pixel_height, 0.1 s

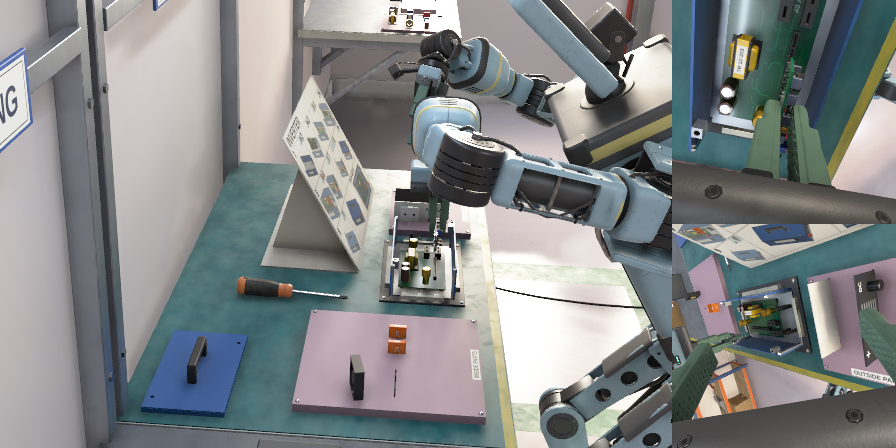R 187 699 2046, -29 65 -70, 5 74 67, 110. L 211 778 1711, 0 100 -1, 100 0 -8, 7. Base. Camera 877, 1 41 91, 100 -3 0

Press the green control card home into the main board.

R413126178 L437233076500500500493 B500500500
